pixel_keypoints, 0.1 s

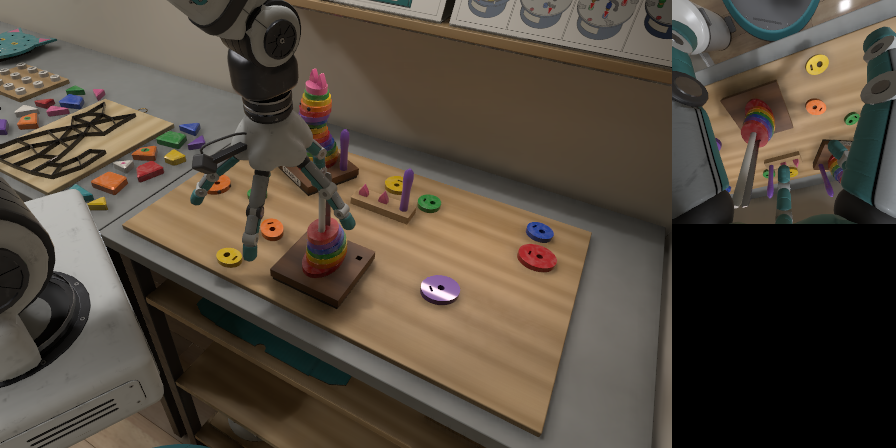R -83 -35 681, 0 69 72, 22 -70 68, 155, tips 0 -118 127, 109 -36 131, 41 56 146, -41 56 146, -109 -36 131. Base. Camera 570, 3 -76 -65

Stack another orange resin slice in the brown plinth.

R422370545396526546463420529t500500500i502499498m500500500r499501500l498499498 B500500500
